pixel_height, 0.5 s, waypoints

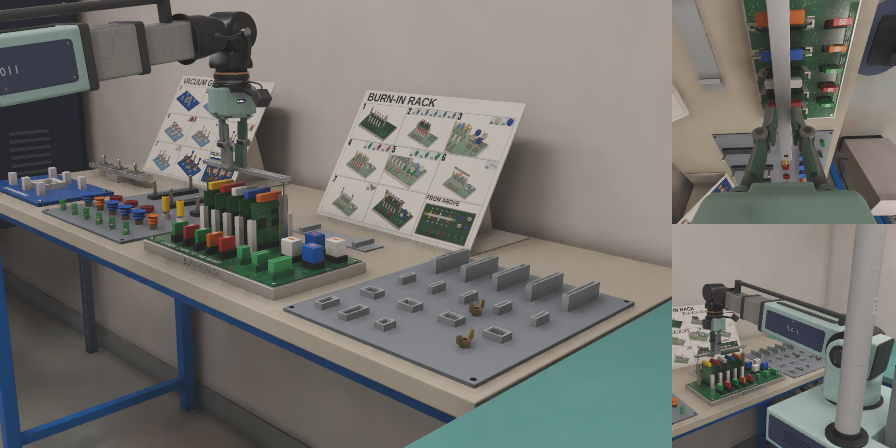R -185 232 1367, 0 100 0, -73 0 -68, 17. Base. Camera 390, 0 25 97, 100 0 0

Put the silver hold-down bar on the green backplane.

R234172136499500499483 B499500500
